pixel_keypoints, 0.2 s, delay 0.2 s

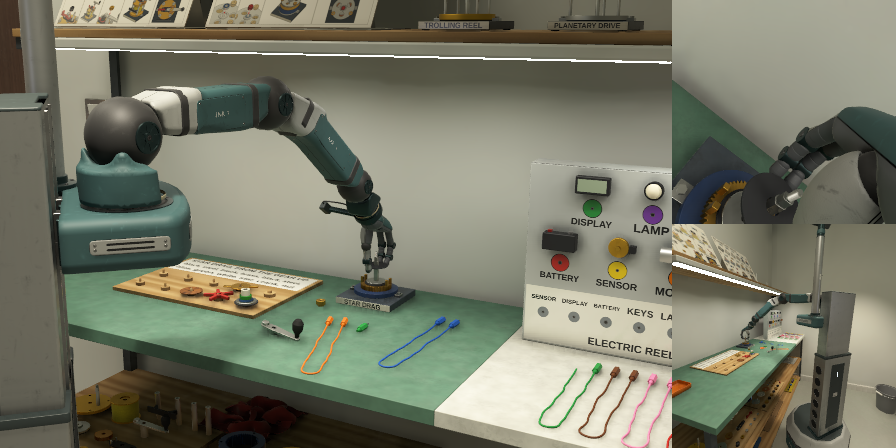R 95 90 1992, 1 97 25, 57 -21 80, 48, tips 15 12 124, 24 75 125, 6 75 125. Base. Camera 1462, 0 -97 -23

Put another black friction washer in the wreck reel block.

R539500504534578506545569501t500507499i500497499m500496499 B500500500
